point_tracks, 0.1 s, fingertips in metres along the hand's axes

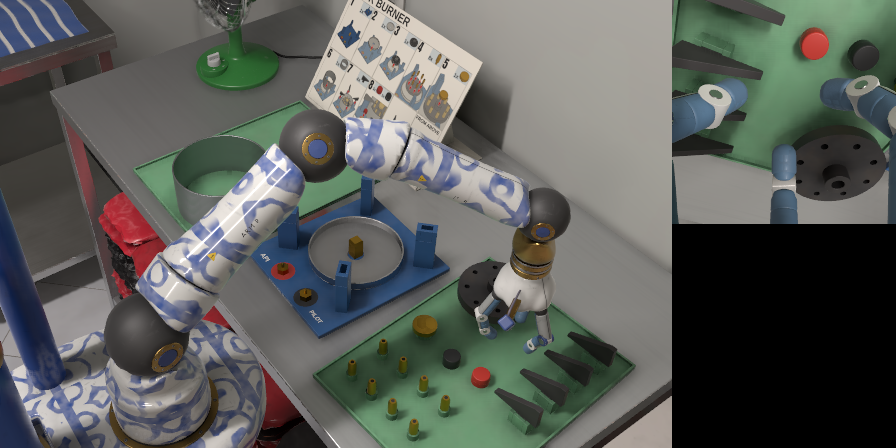R 281 168 1323, -1 72 69, -54 -59 60, 52, tips 0 -34 146, 29 17 147, -29 17 146. Base. Camera 1175, 0 -73 -69
0: (525.8, 278.3, 1.240)
1: (528.7, 345.2, 1.301)
2: (498.2, 315.0, 1.344)
3 thumb: (0.000, -0.034, 0.146)
4 index: (0.029, 0.017, 0.147)
5 middle: (-0.029, 0.017, 0.146)
base: (0.000, 0.000, 0.000)

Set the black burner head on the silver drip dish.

0: (524.5, 272.2, 1.251)
1: (527.5, 338.9, 1.312)
2: (497.1, 308.9, 1.356)
3 thumb: (0.000, -0.035, 0.146)
4 index: (0.030, 0.017, 0.146)
